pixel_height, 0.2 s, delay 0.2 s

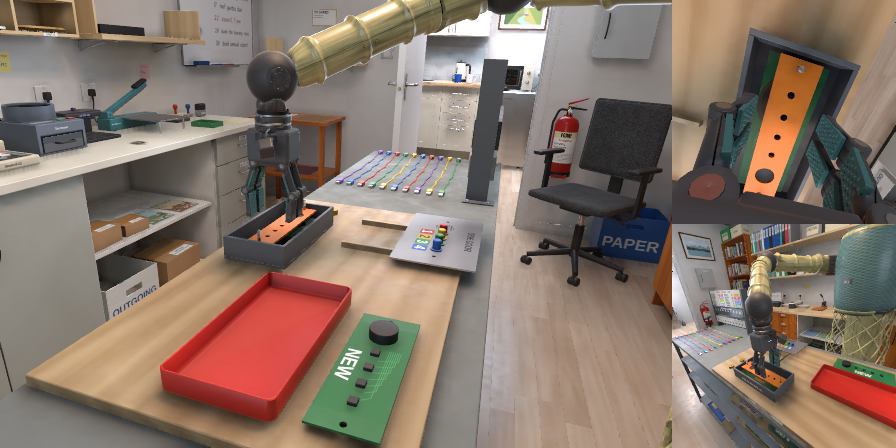R -106 271 817, 0 100 0, -94 0 33, 66. Camera 367, 1 34 94, 100 -3 0

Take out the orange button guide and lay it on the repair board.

R274224063
